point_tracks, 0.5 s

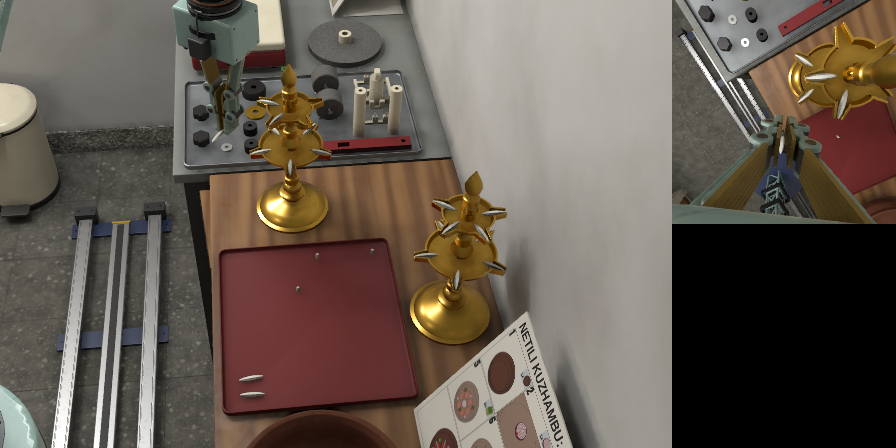R -201 -192 1548, -1 69 72, 87 37 -34, 6. Camera 1283, 2 -68 -74
0: (220.0, 64.3, 1.461)
1: (219.8, 116.0, 1.553)
2: (231.2, 120.6, 1.544)

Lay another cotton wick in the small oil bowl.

0: (241.0, 12.5, 1.474)
1: (240.3, 62.8, 1.573)
2: (254.2, 65.0, 1.569)
